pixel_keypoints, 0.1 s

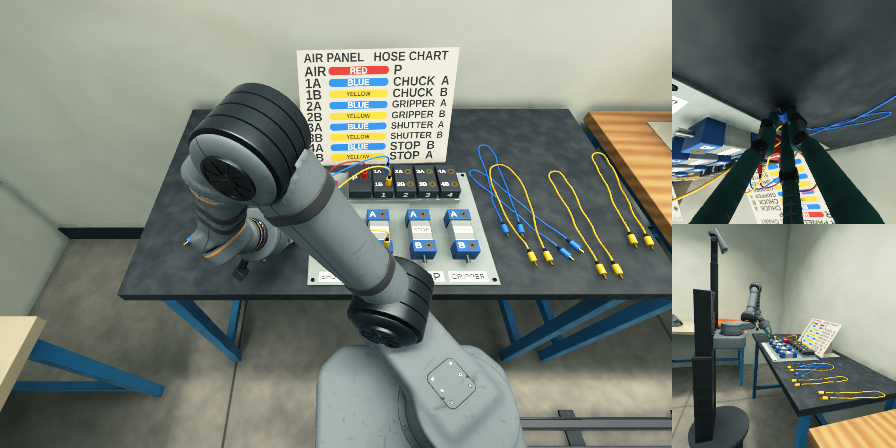R -114 23 791, 21 1 98, -95 23 20, 17. Base. Head 0 55. Camera 689, 0 -57 -82

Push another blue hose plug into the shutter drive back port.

R405521489438520488430521486 B500500500
